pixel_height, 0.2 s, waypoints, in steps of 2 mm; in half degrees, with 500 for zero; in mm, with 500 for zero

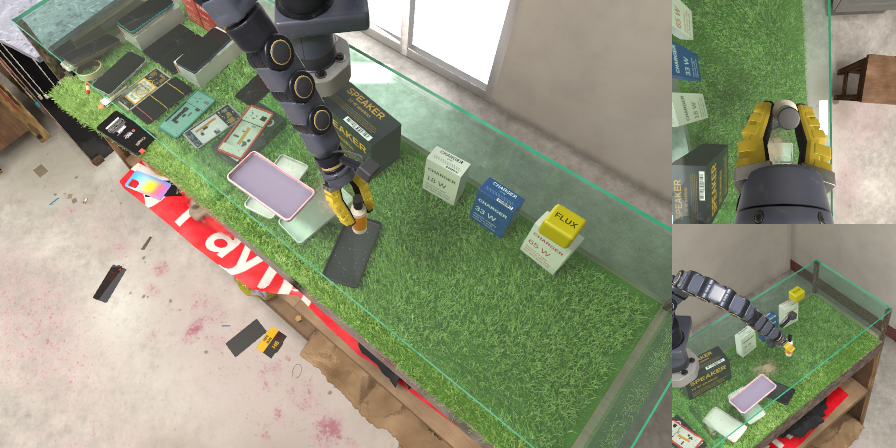R -22 716 411, 33 85 -40, -78 1 -63, 21. Camera 1852, -7 88 47, 100 8 0

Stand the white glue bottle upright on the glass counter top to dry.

R382223568499503500485
